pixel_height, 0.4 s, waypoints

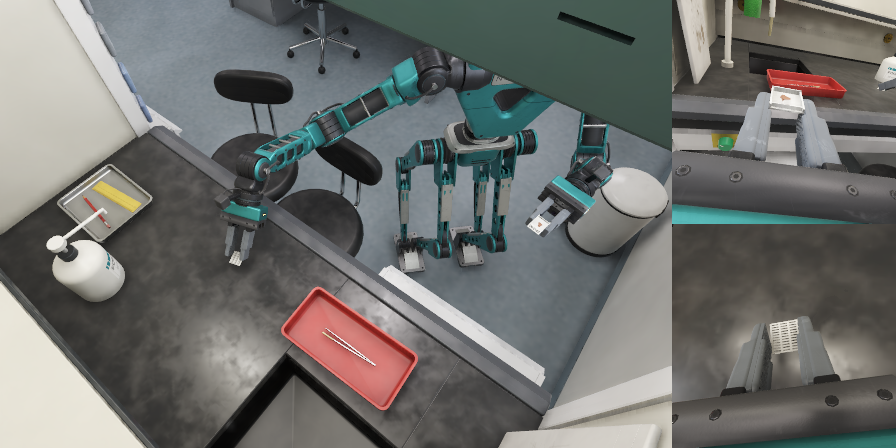R -261 874 465, -25 67 -70, -94 0 33, 27. L 415 774 470, -76 0 -65, -65 -1 76, 27. Camera 926, -2 85 53, 100 3 0

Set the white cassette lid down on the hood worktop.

R232258017500501500497 L539224152500500500474
